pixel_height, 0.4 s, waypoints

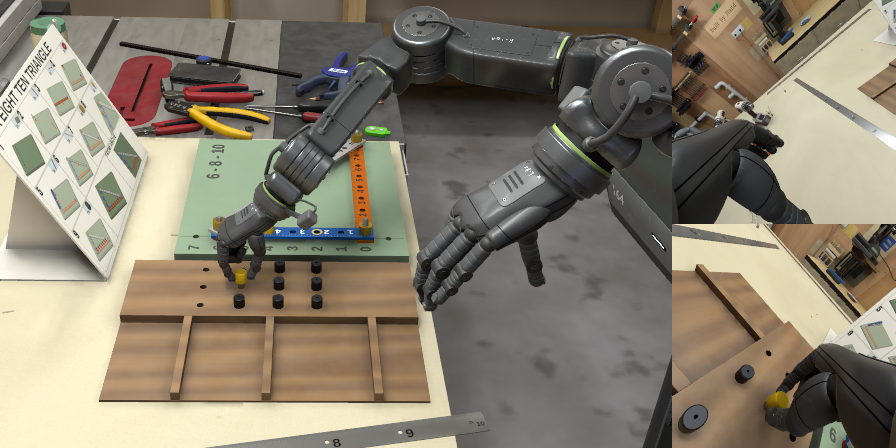R -119 785 1070, 0 100 0, -98 0 -20, 7, tips 13 25 105, 13 53 106, 6 36 62, -9 34 55, -18 33 50. L 137 435 593, 0 100 0, 98 0 18, 81, tips 13 10 103, 18 -89 104, 3 -90 105, -11 -90 102, -24 -88 86. Base. Camera 829, 2 54 84, 100 -3 0

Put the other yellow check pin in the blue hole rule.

R240267054500500500493t501512496i502488496m500500497r500500497l500500499 L480280393 B500500500
